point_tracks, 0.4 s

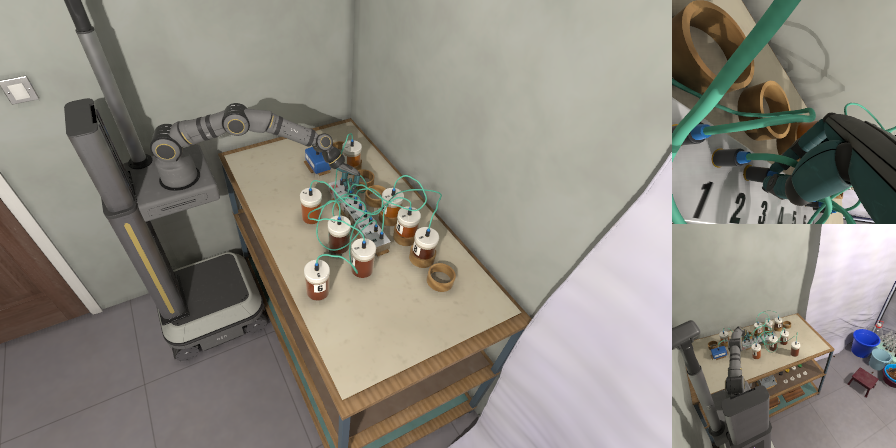R 59 -132 1636, 2 91 40, 100 -2 0, 0, tips 13 29 105, 13 46 106, 5 37 55. Base. Camera 1187, 0 -68 -73
0: (350.2, 158.6, 1.587)
1: (347.6, 188.9, 1.636)
2: (352.8, 188.8, 1.636)
3: (0.013, 0.029, 0.105)
4: (0.013, 0.046, 0.106)
5: (0.005, 0.037, 0.055)
base: (0.000, 0.000, 0.000)

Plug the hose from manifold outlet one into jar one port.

0: (350.1, 159.4, 1.590)
1: (347.5, 189.7, 1.639)
2: (352.6, 189.6, 1.639)
3: (0.014, 0.042, 0.101)
4: (0.016, 0.031, 0.101)
5: (0.005, 0.037, 0.053)
